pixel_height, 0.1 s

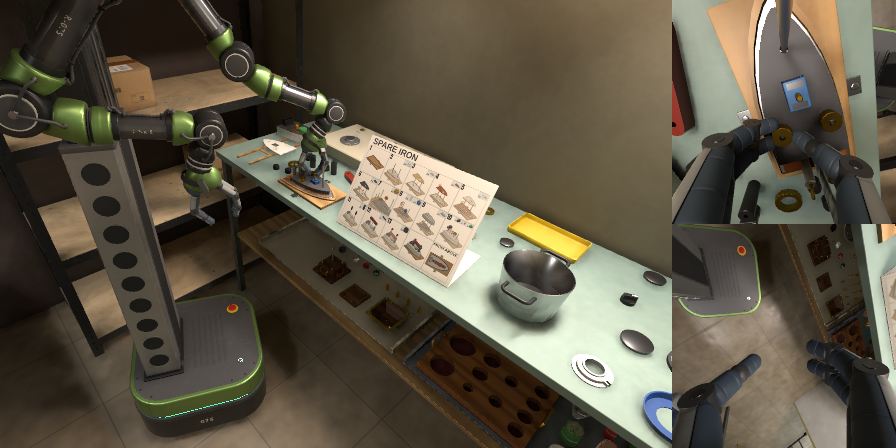R -269 611 871, 29 95 10, 89 -31 33, 49, tips 0 -34 146, 12 32 147, -12 32 147. L -51 719 1317, 0 100 0, -94 0 -35, 14, tips 0 17 144, 12 -14 146, -12 -15 146. Base. Camera 775, 3 59 81, 100 -4 0

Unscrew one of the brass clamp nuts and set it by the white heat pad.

R221213164500500500501t500500500i500500500m500500500 L312171056500441500486t500489495i500510496m500510496 B500500500
